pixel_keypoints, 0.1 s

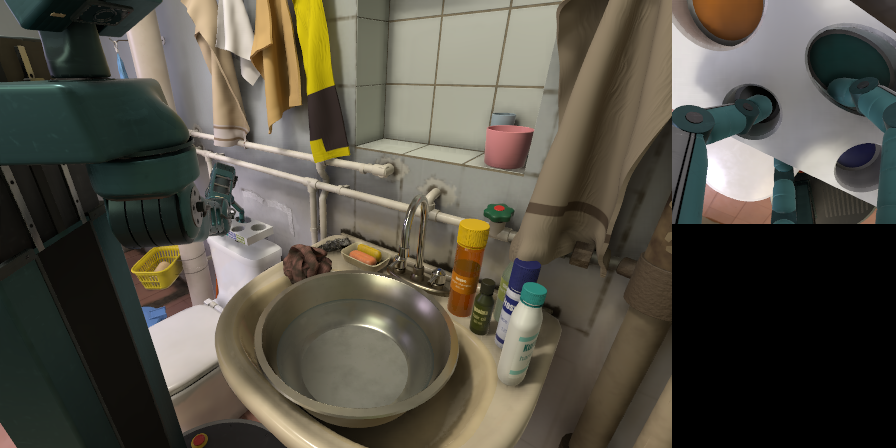R -399 6 1221, 3 81 59, 76 37 -54, 53, tips 0 -20 152, 40 23 153, -33 19 155. Base. Camera 577, -1 -91 -42

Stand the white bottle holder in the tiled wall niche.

R375457464379497463389506468t500500500i488493498m511494497 B500500500
